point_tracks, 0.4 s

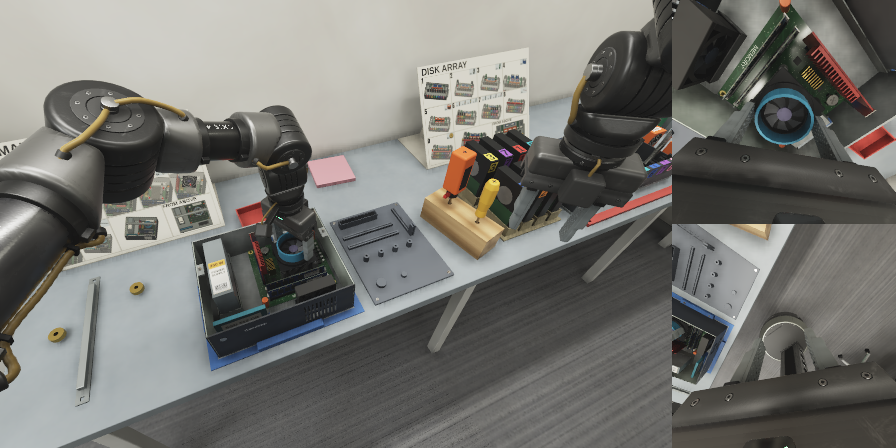R 289 2 464, 0 68 73, 93 26 -25, 56. L -96 46 740, 0 68 73, -80 -44 41, 80. Base. Head -3 47. Camera 648, 0 -68 -73
0: (587.9, 152.8, 0.376)
1: (511.5, 217.2, 0.473)
2: (570.0, 231.3, 0.455)
10: (286.4, 205.1, 0.652)
11: (276.2, 233.5, 0.760)
12: (309.1, 254.3, 0.719)
base: (0.000, 0.000, 0.000)
head: (-0.051, 0.819)

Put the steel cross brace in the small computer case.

0: (587.8, 152.5, 0.376)
1: (511.5, 217.0, 0.474)
2: (569.9, 231.1, 0.455)
10: (286.0, 203.1, 0.649)
11: (275.7, 231.8, 0.758)
12: (309.0, 252.8, 0.716)
head: (-0.049, 0.821)
